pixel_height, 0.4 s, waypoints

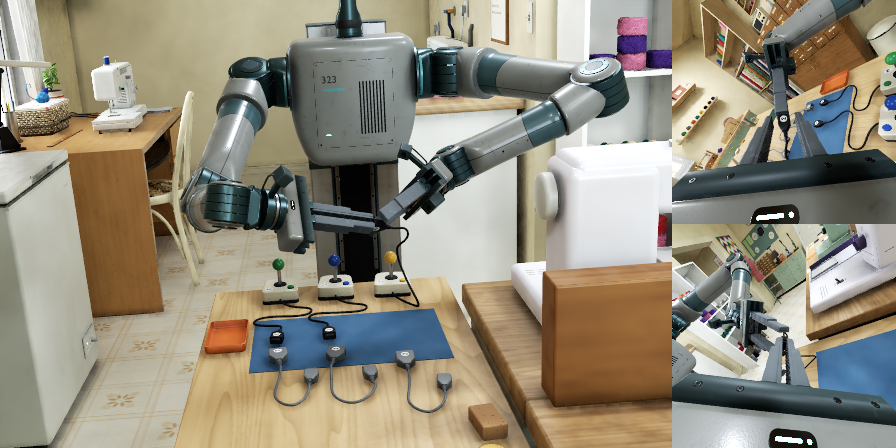R 26 408 1393, 87 29 40, 10 69 -72, 7. L 52 412 1414, -62 19 -76, -49 66 56, 40. Camera 587, -2 28 96, 100 6 0

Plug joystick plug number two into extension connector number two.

R364223179564522531493 L378220175496505504500
